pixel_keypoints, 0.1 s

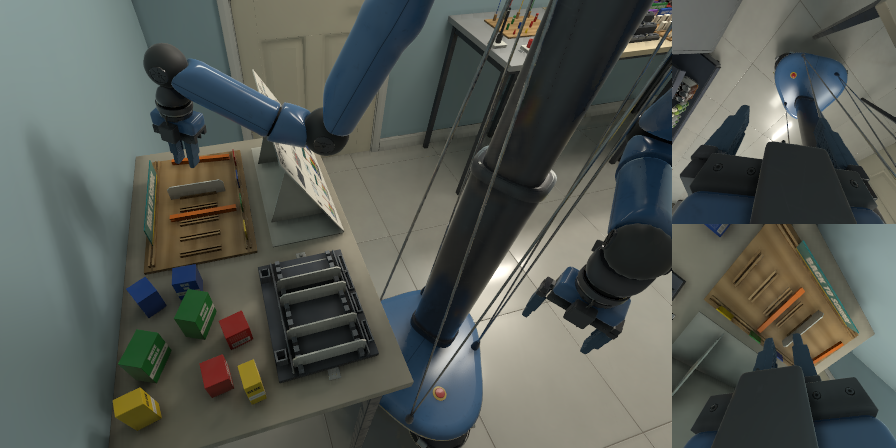R -344 -151 849, -14 63 76, -95 -30 7, 26. L 399 183 662, -3 65 76, -76 -51 41, 94. Base. Camera 762, 3 -65 -76

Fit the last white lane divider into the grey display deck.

R333332542355404532340390548 L756599500 B500500500
